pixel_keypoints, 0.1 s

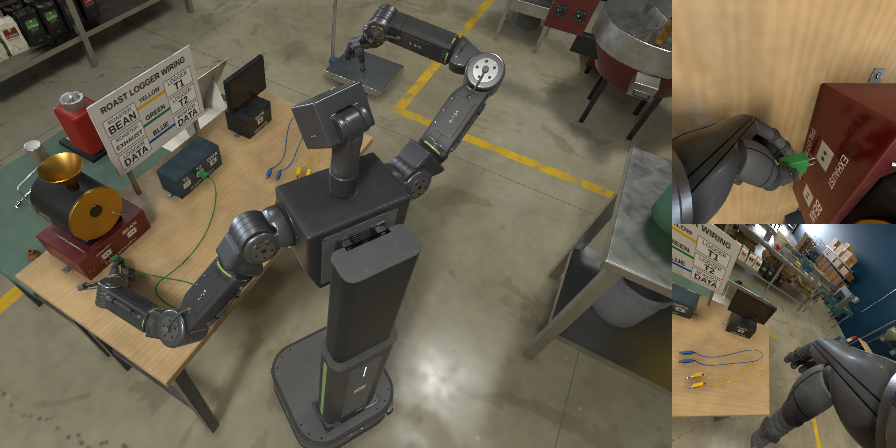R 58 -479 1315, -5 62 79, -49 -70 52, 81, tips 13 -10 103, 18 89 104, 3 89 105, -11 90 102, -24 88 86. L -693 121 1383, -27 -76 58, 5 -62 -78, 8, tips 12 -29 105, 20 -49 105, 5 -49 106, -9 -36 47, -18 -35 43. Base. Camera 2096, 5 -62 -79

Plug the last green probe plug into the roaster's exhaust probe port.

R522206500 L278603500280552504281557498t503478491i498509496m499511495r500500500l501501501 B500500500
